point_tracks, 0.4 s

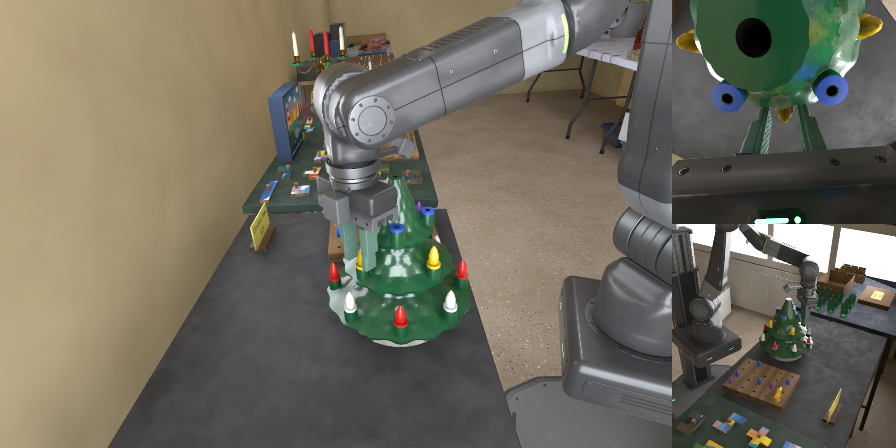R 35 47 555, 9 86 50, 63 34 -69, 28. Base. Camera 478, -9 -86 -50
0: (353.3, 179.9, 0.494)
1: (348.0, 248.7, 0.571)
2: (370.2, 261.7, 0.538)
base: (0.000, 0.000, 0.000)

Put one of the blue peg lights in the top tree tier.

0: (338.7, 163.8, 0.484)
1: (334.7, 236.6, 0.560)
2: (357.2, 248.7, 0.527)
